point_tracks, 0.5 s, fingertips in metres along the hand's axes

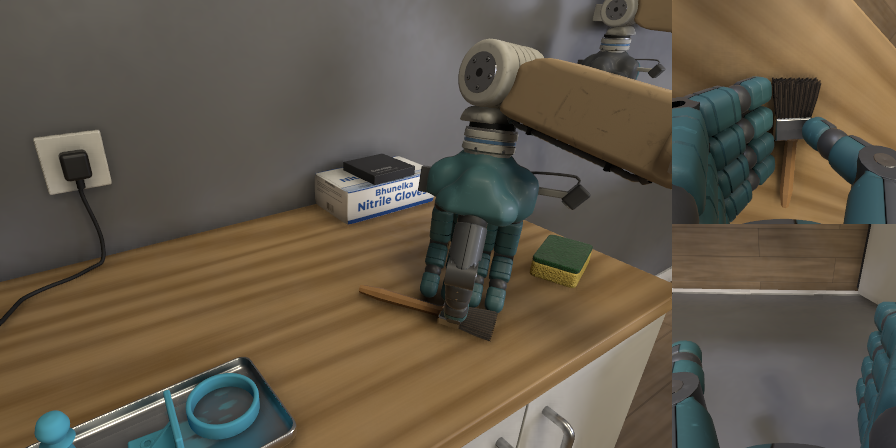R 640 -238 1133, 1 90 44, -85 24 -48, 156, tips 0 -96 181, 43 93 184, 14 93 184, -14 93 184, -43 93 184. L 159 88 585, -11 96 26, -36 21 -91, 27, tips 0 32 180, 43 -21 183, 14 -21 183, -14 -21 183, -43 -21 183. Camera 369, 0 -90 -44
0: (606.1, 76.2, 1.080)
1: (613.6, 121.9, 1.175)
2: (572.5, 131.7, 1.091)
3 thumb: (0.000, -0.096, 0.181)
4 index: (0.043, 0.093, 0.184)
5 middle: (0.014, 0.093, 0.184)
6 ring: (-0.014, 0.093, 0.184)
7 little: (-0.043, 0.093, 0.184)
10: (476.9, 200.8, 0.554)
11: (457.1, 298.7, 0.563)
12: (461.4, 286.0, 0.606)
13 thumb: (0.000, 0.032, 0.180)
14 index: (0.043, -0.021, 0.183)
15 middle: (0.014, -0.021, 0.183)
16 ring: (-0.014, -0.021, 0.183)
17 little: (-0.043, -0.021, 0.183)

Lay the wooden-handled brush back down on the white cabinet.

0: (605.9, 76.2, 1.081)
1: (613.5, 121.9, 1.175)
2: (572.4, 131.8, 1.091)
10: (476.9, 200.7, 0.554)
11: (456.5, 300.6, 0.558)
12: (461.9, 284.5, 0.612)
13 thumb: (0.000, 0.035, 0.180)
14 index: (0.043, -0.031, 0.183)
15 middle: (0.014, -0.031, 0.183)
16 ring: (-0.014, -0.031, 0.183)
17 little: (-0.043, -0.031, 0.183)
